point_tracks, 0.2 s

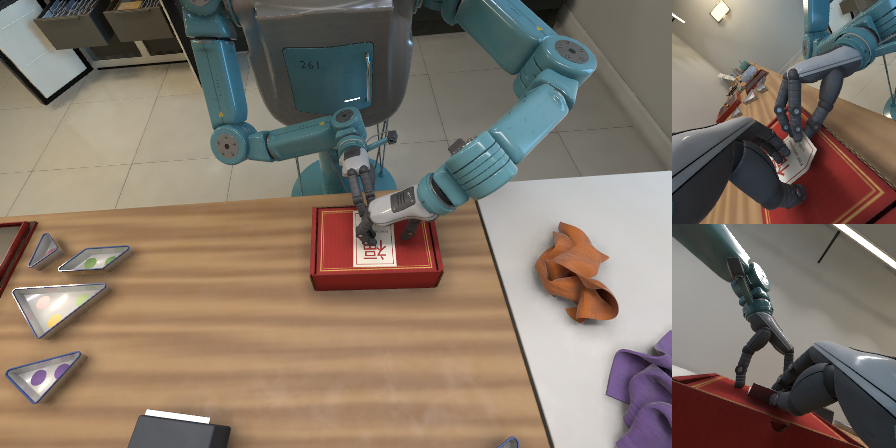R 68 -22 648, 28 96 -2, -27 6 -96, 0, tips 15 38 125, 21 51 126, 4 55 125. L 96 20 627, 6 54 84, 100 -3 -5, 44, tips 15 -17 124, 21 -76 125, 4 -75 125. Base. Camera 633, -7 -53 -84
0: (353.6, 150.4, 0.650)
1: (372.2, 211.2, 0.657)
2: (370.3, 211.4, 0.638)
3: (0.015, 0.038, 0.125)
4: (0.021, 0.051, 0.126)
5: (0.004, 0.055, 0.125)
10: (392.8, 193.8, 0.527)
11: (405.0, 233.5, 0.626)
12: (369.9, 234.6, 0.629)
13: (0.015, -0.017, 0.124)
14: (0.021, -0.076, 0.125)
15: (0.004, -0.075, 0.125)
base: (0.000, 0.000, 0.000)

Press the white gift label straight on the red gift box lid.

0: (354.1, 149.6, 0.648)
1: (373.1, 210.6, 0.660)
2: (370.5, 210.9, 0.632)
3: (0.016, 0.033, 0.124)
4: (0.021, 0.059, 0.126)
5: (0.004, 0.061, 0.125)
10: (392.6, 198.7, 0.535)
11: (405.7, 236.5, 0.634)
12: (370.7, 237.8, 0.638)
13: (0.015, -0.018, 0.124)
14: (0.021, -0.077, 0.125)
15: (0.004, -0.079, 0.126)
